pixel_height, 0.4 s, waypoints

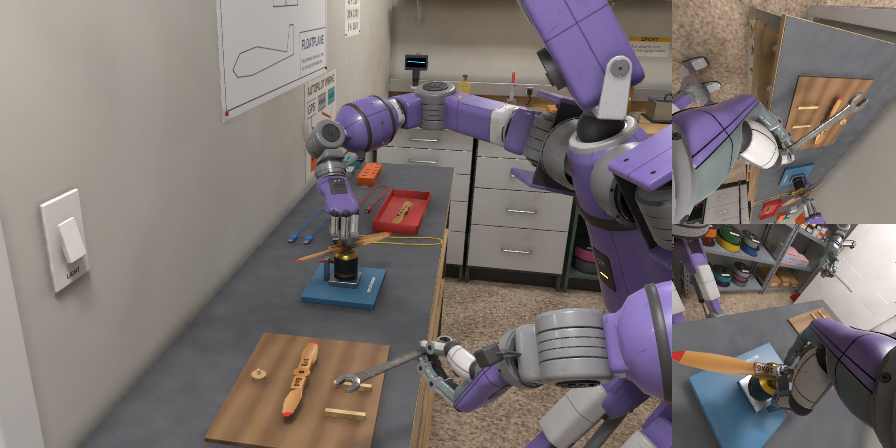R 22 480 1178, -1 100 0, 29 0 -96, 8, tips 17 30 106, 18 63 108, 7 43 74, -10 40 66. L 122 433 692, -54 0 84, 0 -100 0, 0, tips 16 -40 124, 24 -54 125, 6 -53 124, -10 -38 58. Base. Camera 583, 0 35 94, 100 -1 0

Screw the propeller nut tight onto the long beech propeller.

R345243103501403499501t500500500i500500500m500500500r500500500 L427351150500500500500t502475489i497512495m499511494r500500500 B500500500
